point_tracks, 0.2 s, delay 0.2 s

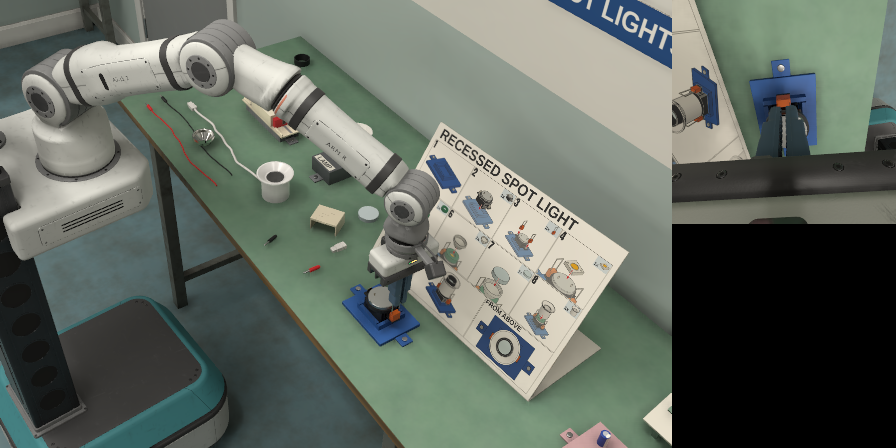R 107 125 1354, -4 74 67, -84 34 -42, 4. Camera 1086, 4 -74 -67
0: (404.1, 245.4, 1.273)
1: (402.5, 292.9, 1.359)
2: (391.4, 298.0, 1.348)

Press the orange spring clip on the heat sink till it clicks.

0: (404.3, 255.8, 1.289)
1: (403.4, 301.7, 1.375)
2: (390.9, 307.5, 1.364)
